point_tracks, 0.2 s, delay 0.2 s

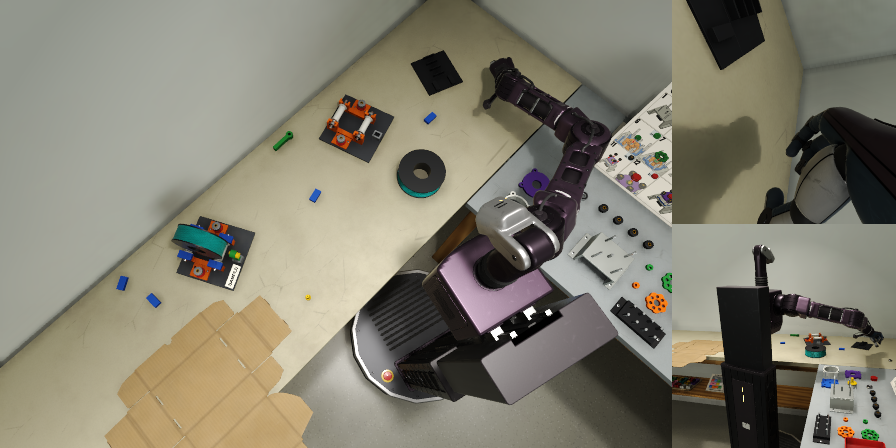R 517 -453 1426, 51 -1 86, -38 -90 22, 21, tips 13 16 91, 14 63 92, 6 36 63, -8 34 55, -18 33 50. Base. Camera 1305, -1 -29 -96
0: (493.3, 65.6, 1.323)
1: (504.8, 82.2, 1.422)
2: (498.8, 71.3, 1.431)
3: (0.013, 0.016, 0.091)
4: (0.014, 0.063, 0.092)
5: (0.006, 0.036, 0.063)
6: (-0.008, 0.034, 0.055)
7: (-0.018, 0.033, 0.050)
base: (0.000, 0.000, 0.000)

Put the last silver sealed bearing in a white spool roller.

0: (517.2, 61.2, 1.328)
1: (525.7, 83.0, 1.425)
2: (520.8, 72.1, 1.437)
3: (0.013, 0.017, 0.091)
